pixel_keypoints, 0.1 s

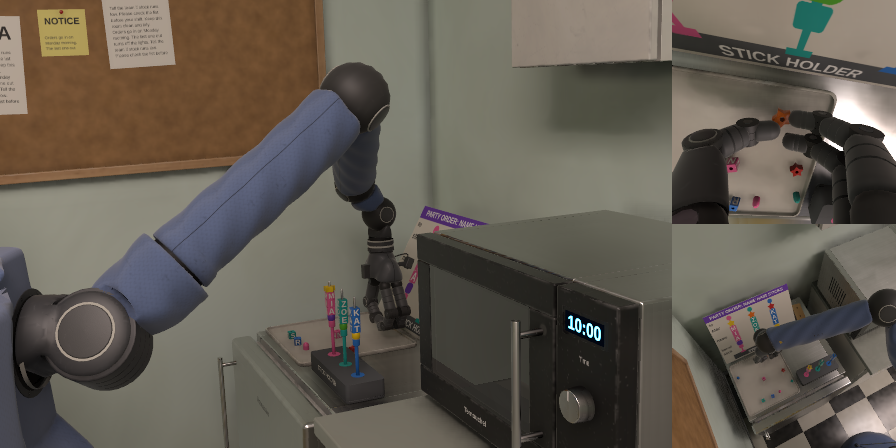R 112 237 1807, 6 99 13, 44 9 -89, 5, tips 0 -16 158, 15 14 160, -15 9 159. Base. Camera 597, -5 -98 -18

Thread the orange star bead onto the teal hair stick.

R545572499545648497549651501t500502499i500498499m500500500 B500500500
